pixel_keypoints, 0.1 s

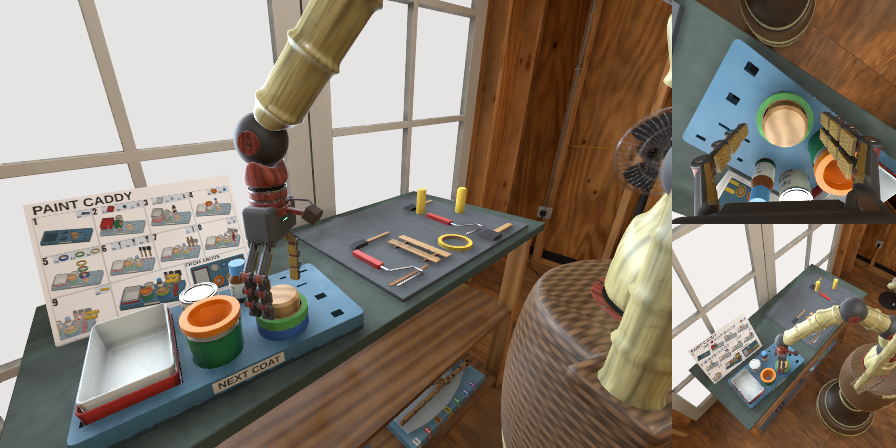R -105 128 565, 3 93 38, -33 37 -87, 112. Base. Camera 1278, -4 -93 -38

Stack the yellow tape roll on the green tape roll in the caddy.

R448485508471550504434603511
